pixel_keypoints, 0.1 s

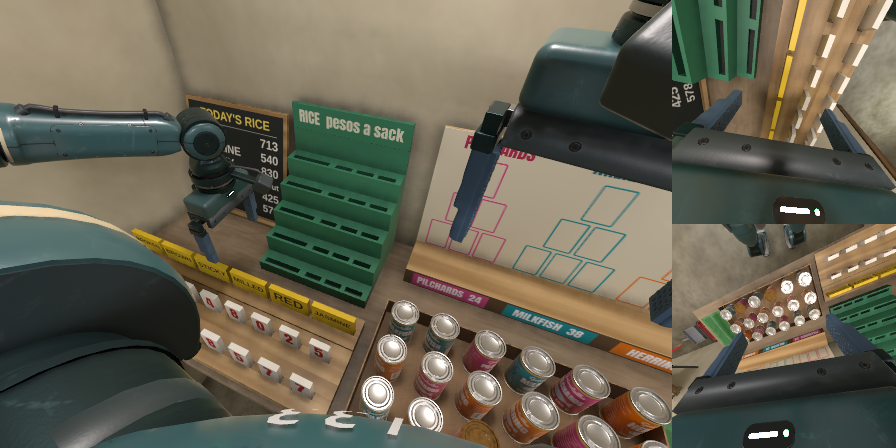R 144 22 201, 0 73 68, -83 -38 41, 110. L -197 20 591, 0 72 69, -42 63 -66, 110. Base. Head 34 43. Camera 624, 0 -73 -68

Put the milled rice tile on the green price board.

L385449524385546546414501499 B500500500 E500500
